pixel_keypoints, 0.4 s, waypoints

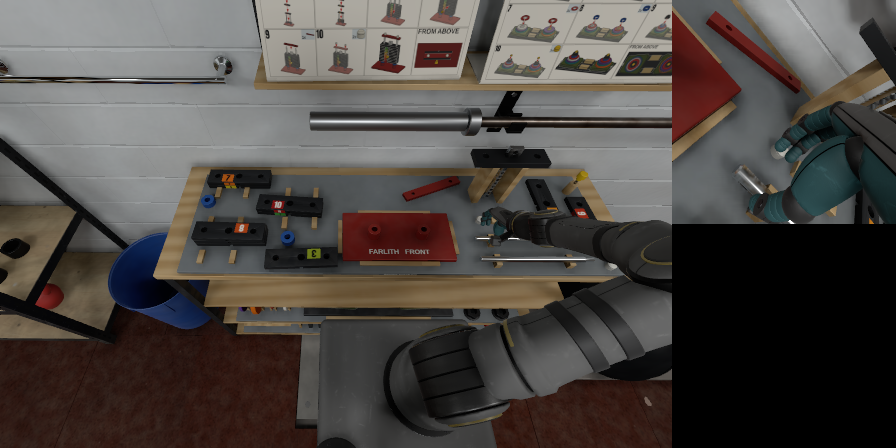R 412 20 819, 2 53 85, -3 -84 53, 43, tips 12 12 104, 18 67 105, 3 67 105. Base. Head 0 57. Camera 787, 0 -54 -84

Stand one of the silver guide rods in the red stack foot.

R709498435687554439678518447t500500500i499500500m500501500 B500500500 E499500
